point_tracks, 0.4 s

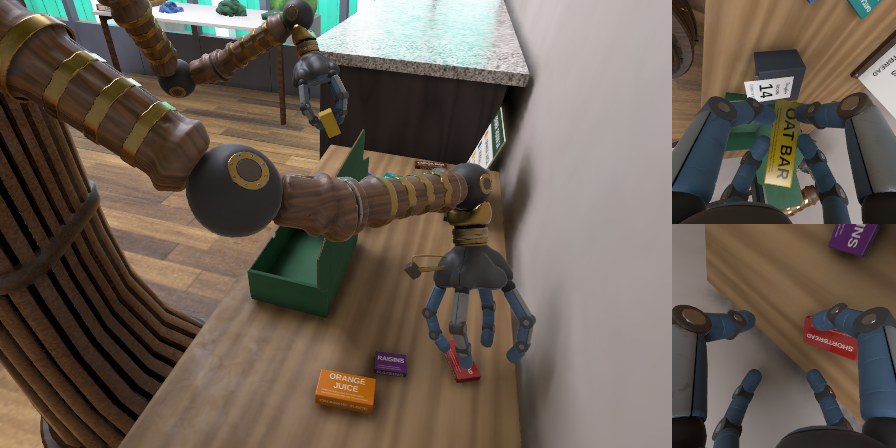R 247 215 689, 6 100 1, 60 -4 80, 97, tips 0 -59 179, 58 0 179, 0 58 179, -58 0 179. L -19 -281 1080, 28 95 16, 63 -31 71, 45, tips 0 31 175, 27 0 175, 3 -34 177, -32 4 176. Base. Camera 1465, 3 -80 -60
0: (471.7, 277.6, 0.688)
1: (464.9, 356.3, 0.642)
2: (485.4, 336.6, 0.736)
3: (0.000, -0.059, 0.179)
4: (0.058, 0.000, 0.179)
5: (0.000, 0.058, 0.179)
6: (-0.058, 0.000, 0.179)
10: (315.2, 77.0, 1.061)
11: (335.4, 119.4, 1.103)
12: (320.2, 122.4, 1.057)
13: (0.000, 0.031, 0.175)
14: (0.027, 0.000, 0.175)
15: (0.003, -0.034, 0.177)
16: (-0.032, 0.004, 0.176)
base: (0.000, 0.000, 0.000)

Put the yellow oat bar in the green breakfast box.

0: (471.8, 277.6, 0.688)
1: (464.9, 356.3, 0.642)
2: (485.6, 336.6, 0.736)
10: (306.4, 78.7, 1.031)
11: (328.6, 121.1, 1.067)
12: (313.3, 125.8, 1.043)
13: (0.000, 0.031, 0.176)
15: (0.000, -0.029, 0.174)
16: (-0.026, 0.000, 0.174)
